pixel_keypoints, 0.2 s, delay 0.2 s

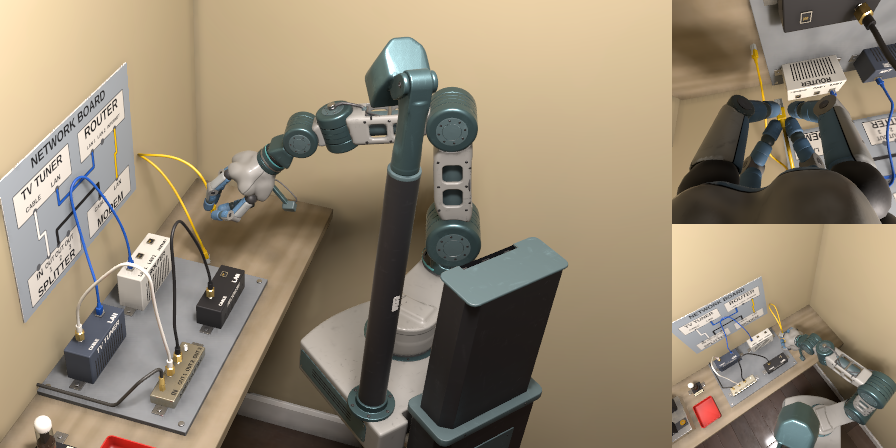R -249 -39 1860, -70 51 49, -67 -25 -70, 14, tips 0 -20 158, 20 0 158, 0 13 160, -17 0 158. Base. Camera 1312, 7 -79 -61

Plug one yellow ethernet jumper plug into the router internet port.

R375448502337489497330484501i500500500m500492496r514500494 B500500500
